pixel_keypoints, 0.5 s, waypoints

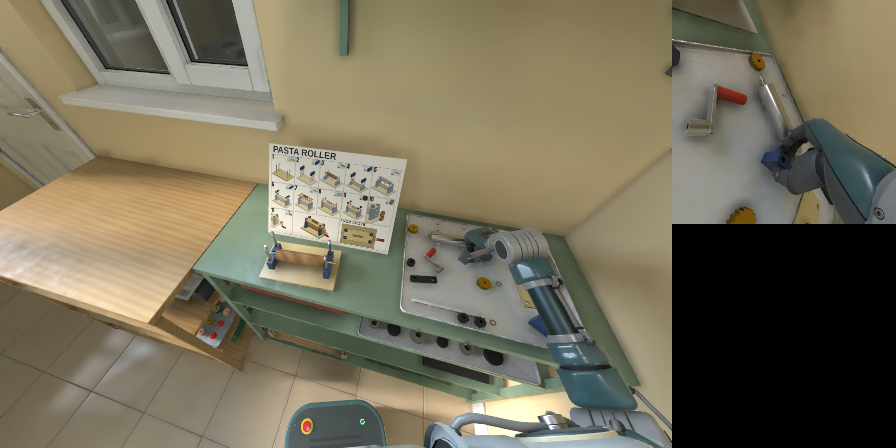R 429 96 693, 32 61 72, -11 -73 67, 13, tips 15 33 124, 23 61 126, 6 62 125, -10 40 62, -21 39 56. Base. Head -3 48. Camera 620, 0 -66 -75

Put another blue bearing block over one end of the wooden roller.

R628495404625535431620527419t502517494i499491497m500493497r500500496l500501496 B500500500
